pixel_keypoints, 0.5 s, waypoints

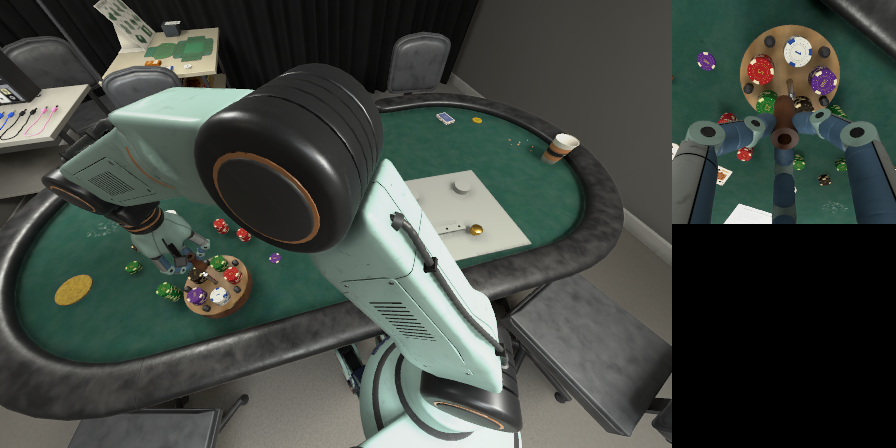R -339 79 525, -1 56 83, -96 23 -17, 16, tips 0 -16 145, 14 8 145, -13 8 145. Base. Camera 1477, 0 -56 -83

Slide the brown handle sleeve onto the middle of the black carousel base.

R317511505355549502346552506t500521488i472484480m529483477 B500500500
